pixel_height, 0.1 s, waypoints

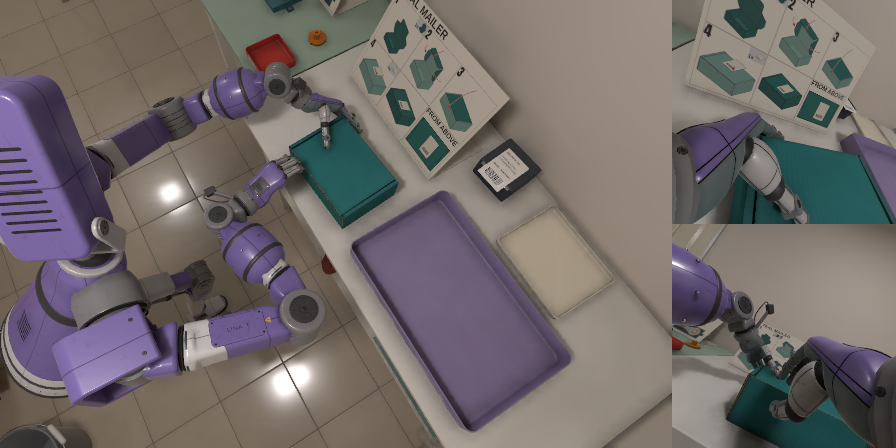R -120 906 460, 45 69 56, 58 -71 40, 32, tips 15 23 124, 21 71 125, 4 70 125, -13 71 121. L 23 930 571, 41 51 -76, -73 -31 -61, 96, tips 14 12 123, 21 -103 125, 4 -106 125, -13 -106 122. Base. Camera 1004, 0 95 33, 100 0 0

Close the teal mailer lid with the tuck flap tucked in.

R290169102500500500501t500501500i500500500m500500500r500500500 L342135077501500500499t497494501i500497499m500500500r500500500 B500500500
